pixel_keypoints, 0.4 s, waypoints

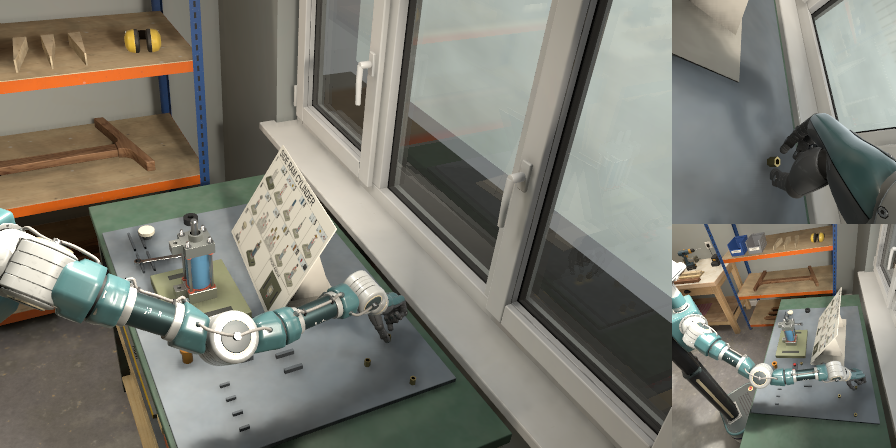R 124 256 1610, 27 85 46, 27 -52 81, 14, tips 15 27 124, 15 67 125, 7 44 75, -10 40 66, -22 39 60. Base. Camera 1920, 6 -83 -56

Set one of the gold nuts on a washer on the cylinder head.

R538604503549669505552658501t500502500i500498500m500500500r500500500l500501500 B500500500
